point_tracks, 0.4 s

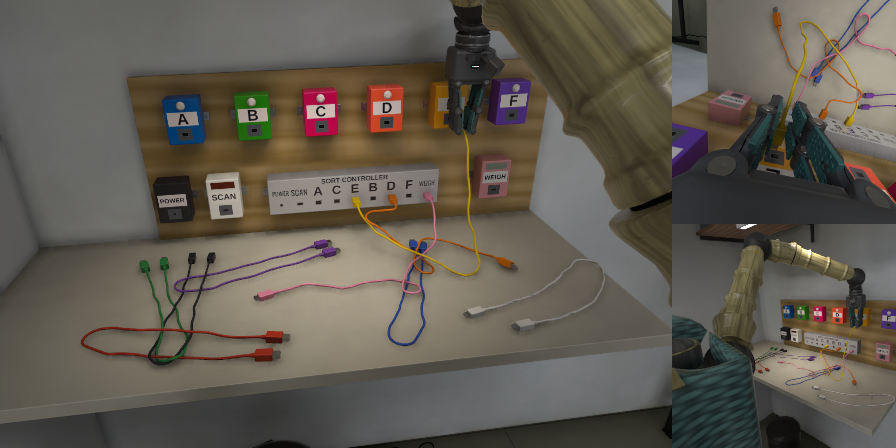R 259 -207 993, 1 87 49, -99 7 -10, 16. Base. Camera 527, -3 -90 -44
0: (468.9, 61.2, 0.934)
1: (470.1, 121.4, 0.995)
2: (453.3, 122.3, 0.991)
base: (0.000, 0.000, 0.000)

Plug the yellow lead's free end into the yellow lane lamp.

0: (468.6, 57.8, 0.926)
1: (465.7, 118.5, 0.989)
2: (456.3, 119.0, 0.987)
